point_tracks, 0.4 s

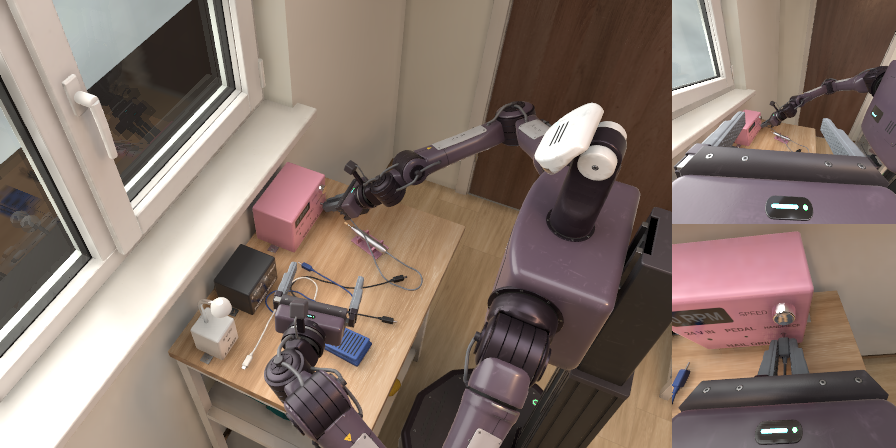R -16 -51 1676, -69 15 71, 44 -70 57, 15. L -18 94 1104, 24 -67 70, 97 20 -14, 110. Base. Camera 1309, -1 -64 -77
0: (361.3, 195.3, 1.591)
1: (326.1, 208.1, 1.666)
2: (331.8, 199.2, 1.686)
10: (306.2, 330.8, 1.020)
11: (361.0, 284.4, 1.095)
12: (289.1, 268.7, 1.113)
base: (0.000, 0.000, 0.000)

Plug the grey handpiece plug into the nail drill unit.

0: (355.6, 193.3, 1.596)
1: (321.8, 204.1, 1.675)
2: (325.1, 199.0, 1.687)
10: (305.3, 330.6, 1.021)
11: (360.0, 284.3, 1.096)
12: (288.2, 268.6, 1.114)
